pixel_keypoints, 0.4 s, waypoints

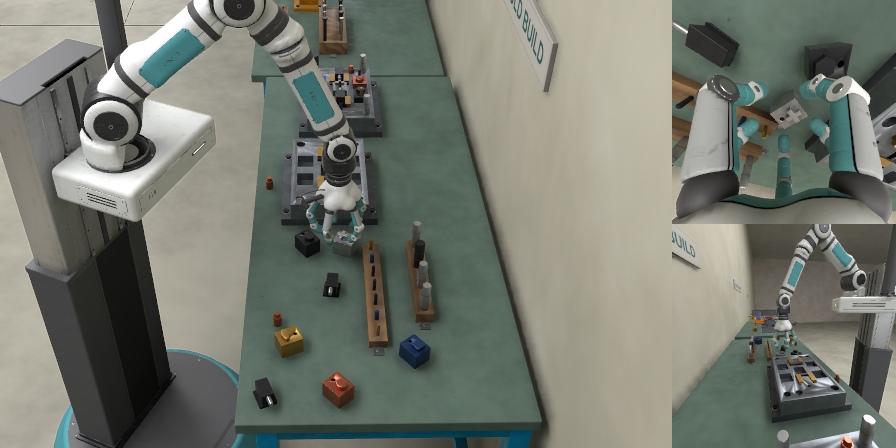R 4 13 1895, -1 77 64, 40 -58 71, 70, tips 0 -43 147, 41 -13 147, 25 34 147, -25 35 147, -41 -13 147. Base. Camera 2164, 1 -77 -64

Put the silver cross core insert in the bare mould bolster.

R510438511501514509517479512t500500500i500500500m501500500r500501500l500500500 B500500500
